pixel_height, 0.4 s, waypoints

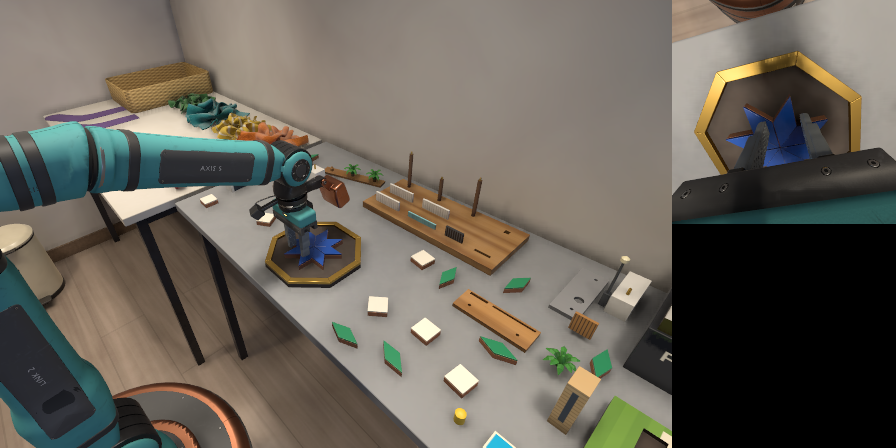R -120 597 728, 0 100 0, -66 0 75, 42. Base. Camera 637, -3 59 81, 100 5 0

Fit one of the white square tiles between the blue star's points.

R259219053501501501509 B500500500
